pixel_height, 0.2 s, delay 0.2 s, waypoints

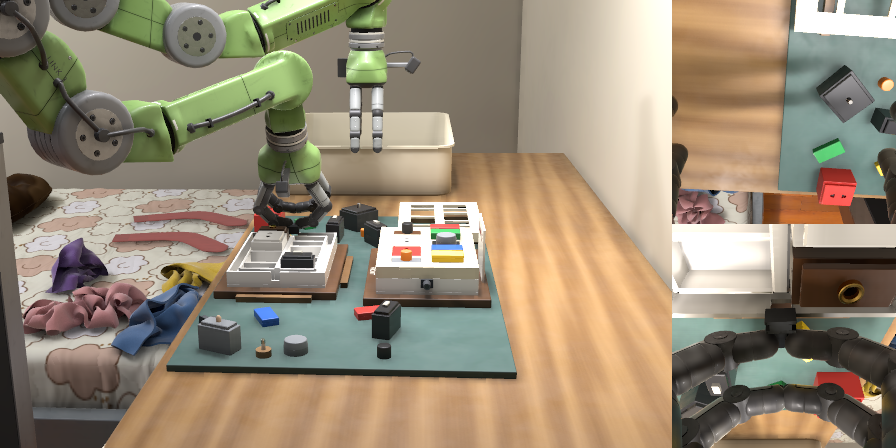R -70 376 1379, 3 91 41, -100 1 6, 3, tips 18 -10 131, 18 9 130, -18 5 130, -18 -6 129. L 48 280 1567, 0 100 0, -5 0 -100, 126, tips 18 74 147, 18 -74 147, -18 -74 147, -18 74 147. Base. Camera 430, 0 27 96, 100 2 0

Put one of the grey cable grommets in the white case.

R294220052500500501497t500506497i500491495m500492496r500507496 L366136150500500499500 B501500500
